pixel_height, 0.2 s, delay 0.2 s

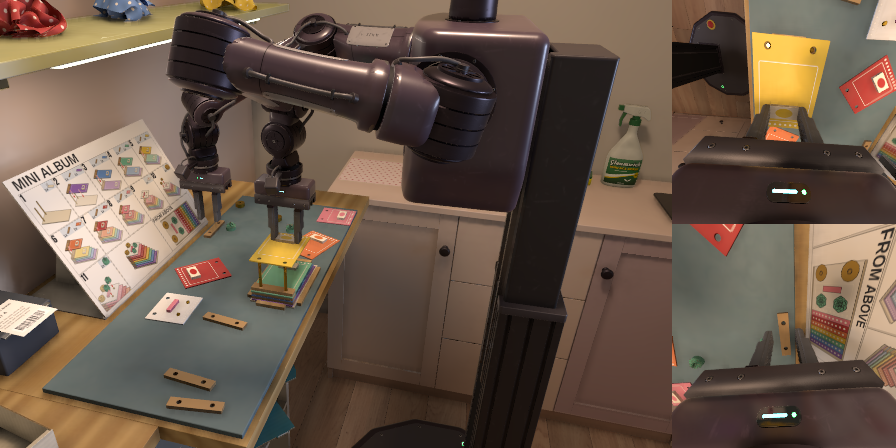R -298 554 1119, 0 100 1, -98 0 22, 32. L -92 496 916, 0 100 0, -97 0 25, 39. Base. Camera 615, 1 46 89, 100 -2 0

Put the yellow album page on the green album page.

R208214061 L285242100500500500489 B500500500
